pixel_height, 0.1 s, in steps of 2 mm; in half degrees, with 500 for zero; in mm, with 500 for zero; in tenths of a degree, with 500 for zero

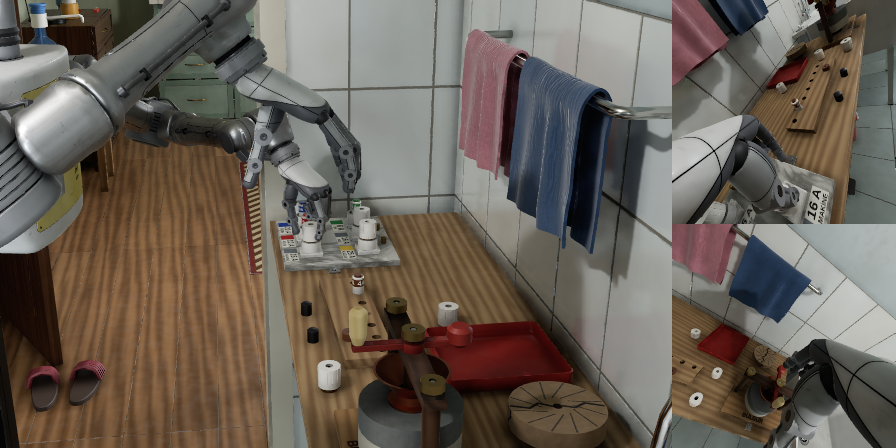R -46 324 1035, 0 100 0, 100 0 -4, 104, tips 9 -10 133, 25 112 135, 7 113 135, -11 113 131. L -60 633 1658, 0 100 0, -82 0 57, 24, tips 14 -22 134, 16 -79 135, 7 -46 80, -11 -44 71. Base. Camera 1492, 0 35 94, 100 0 0

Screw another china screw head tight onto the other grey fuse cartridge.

R297176584 L314228429500500500494t501495500i500505500m500500500r500500499 B500500500
